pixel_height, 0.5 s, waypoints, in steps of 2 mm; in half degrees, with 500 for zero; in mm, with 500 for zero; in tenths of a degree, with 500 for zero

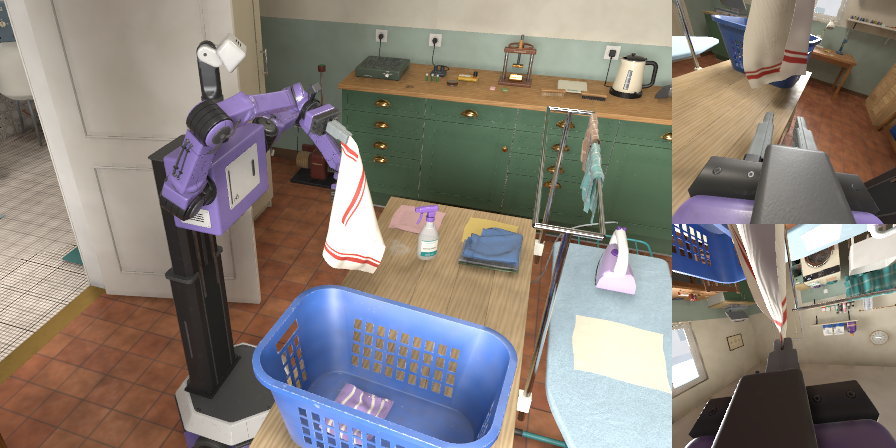R 24 618 1449, 69 30 -65, 69 0 73, 2. L 20 995 1678, -5 24 -97, -100 0 5, 30. Base. Camera 2032, 0 53 85, 100 1 0

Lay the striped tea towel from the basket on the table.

R345135707500470500498 L344213520500511500500 B500500500
